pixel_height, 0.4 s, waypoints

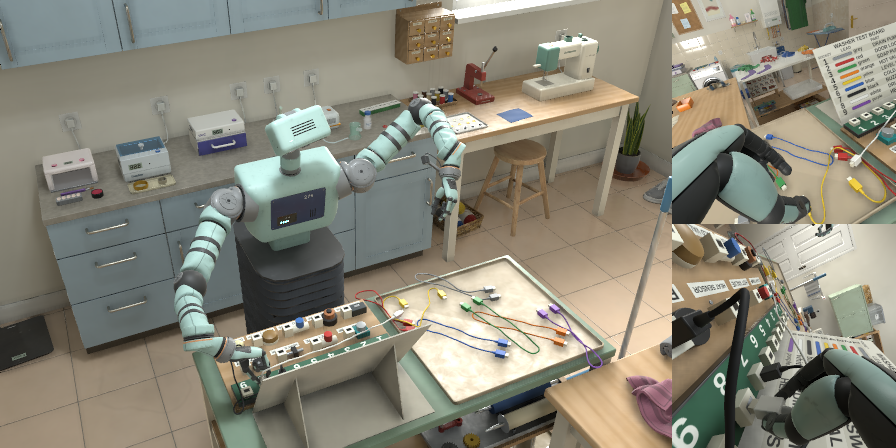R -217 1245 1192, 32 91 -24, 91 -23 35, 6, tips 12 27 105, 13 53 106, 6 37 54. L 278 1073 1674, -45 87 -20, -41 0 91, 15, tips 12 -20 104, 13 -59 105, 6 -36 62. Base. Camera 1320, -1 55 84, 100 2 0

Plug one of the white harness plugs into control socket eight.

R264377073493499511494t501507498i501492498m500500500 L436214247500500500501t500500500i500500500m500500499 B500500500
